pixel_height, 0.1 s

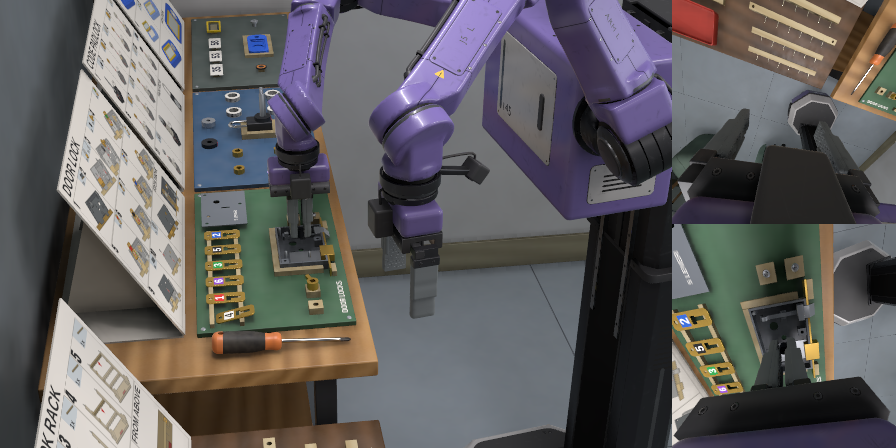R -72 946 1573, 0 100 1, 99 0 12, 10. L 75 750 1115, 0 100 0, -27 0 96, 94. Base. Camera 993, -1 51 86, 100 1 0

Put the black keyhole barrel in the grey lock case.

R299226046500500500490 L407282243 B500500500
